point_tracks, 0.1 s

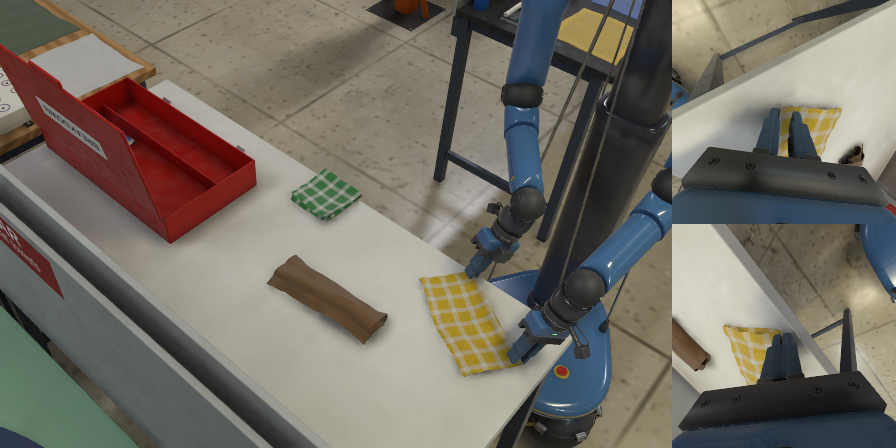R 325 113 1687, -44 70 56, 85 13 51, 2. L 392 283 1524, -44 70 56, -85 -14 -50, 17. Base. Camera 1305, 3 -69 -72
0: (500.4, 235.7, 1.620)
1: (468.0, 270.1, 1.681)
2: (475.1, 271.0, 1.693)
10: (551.6, 319.8, 1.457)
11: (511.0, 354.3, 1.515)
12: (523.6, 355.0, 1.534)
base: (0.000, 0.000, 0.000)

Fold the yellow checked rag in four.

0: (500.5, 235.7, 1.620)
1: (465.6, 269.8, 1.677)
2: (477.5, 271.3, 1.696)
10: (551.7, 319.9, 1.457)
11: (511.0, 354.3, 1.515)
12: (523.6, 355.1, 1.534)
